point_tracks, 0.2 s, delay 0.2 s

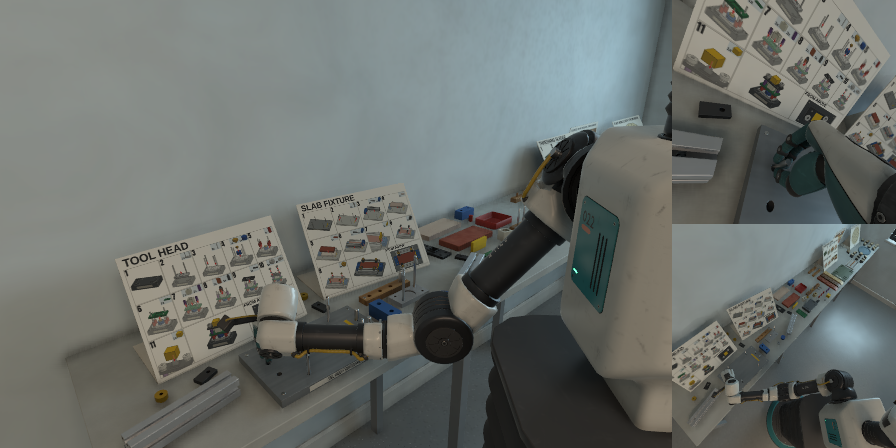R -159 300 991, 3 92 39, -38 -35 85, 3, tips 14 36 124, 24 54 125, 6 55 125, -10 43 57, -22 42 51. Base. Camera 664, -4 -94 -35
0: (260.7, 309.6, 0.944)
1: (267.2, 356.4, 0.981)
2: (264.7, 350.2, 1.001)
3: (0.014, 0.036, 0.124)
4: (0.024, 0.054, 0.125)
5: (0.006, 0.055, 0.125)
6: (-0.010, 0.043, 0.057)
7: (-0.022, 0.042, 0.051)
base: (0.000, 0.000, 0.000)

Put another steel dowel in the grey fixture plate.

0: (261.2, 312.5, 0.947)
1: (267.4, 358.7, 0.985)
2: (265.2, 353.3, 1.003)
3: (0.014, 0.042, 0.122)
4: (0.023, 0.050, 0.123)
5: (0.006, 0.051, 0.123)
6: (-0.011, 0.043, 0.056)
7: (-0.021, 0.042, 0.052)
